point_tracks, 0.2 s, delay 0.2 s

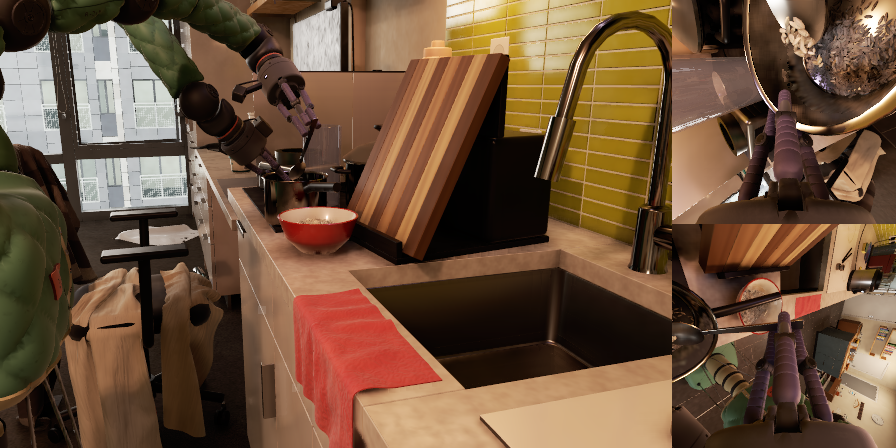R -53 -188 1067, 47 77 -44, 63 -63 -45, 19. L -119 -102 1248, 61 56 56, -11 76 -64, 14. Camera 1205, 0 -97 -24
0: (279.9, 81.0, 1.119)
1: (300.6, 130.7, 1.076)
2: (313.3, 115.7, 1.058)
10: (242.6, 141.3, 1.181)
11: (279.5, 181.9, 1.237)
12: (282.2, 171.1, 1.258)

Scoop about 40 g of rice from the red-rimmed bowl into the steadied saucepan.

0: (274.8, 82.8, 1.145)
1: (303.8, 118.1, 1.083)
2: (309.5, 109.3, 1.077)
10: (243.2, 141.9, 1.181)
11: (280.1, 181.3, 1.240)
12: (282.2, 172.4, 1.258)
